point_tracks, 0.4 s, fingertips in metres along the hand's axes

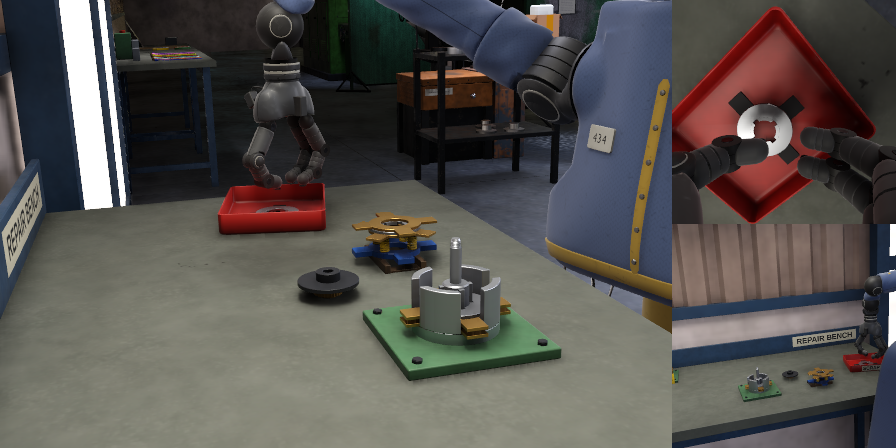R -83 -66 1344, 3 96 27, 70 -21 69, 28, tips 0 -26 158, 15 24 160, -15 24 160. Base. Camera 347, -4 -96 -27
0: (282.8, 113.7, 1.312)
1: (275.4, 186.8, 1.328)
2: (296.2, 181.8, 1.361)
3 thumb: (0.000, -0.026, 0.158)
4 index: (0.015, 0.024, 0.160)
5 middle: (-0.015, 0.024, 0.160)
base: (0.000, 0.000, 0.000)

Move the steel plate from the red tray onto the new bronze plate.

0: (283.5, 129.7, 1.319)
1: (276.1, 202.3, 1.335)
2: (297.0, 197.0, 1.368)
5 middle: (-0.015, 0.025, 0.160)
